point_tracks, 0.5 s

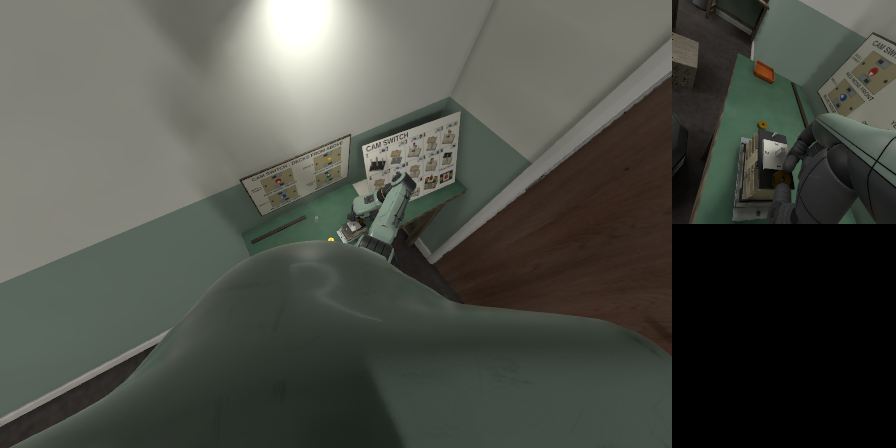R 110 -17 1009, -3 45 89, -100 0 -3, 8, tips 22 36 128, 24 74 130, 8 53 84, -14 49 75. Camera 965, 0 -45 -89
0: (364.0, 204.8, 0.902)
1: (363.4, 219.1, 1.010)
2: (357.0, 219.2, 1.009)
3: (0.022, 0.036, 0.128)
4: (0.024, 0.074, 0.130)
5: (0.008, 0.053, 0.084)
6: (-0.014, 0.049, 0.075)

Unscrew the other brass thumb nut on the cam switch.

0: (364.5, 205.7, 0.903)
1: (364.0, 221.6, 1.007)
2: (357.5, 217.5, 1.015)
3: (0.022, 0.033, 0.128)
4: (0.024, 0.079, 0.130)
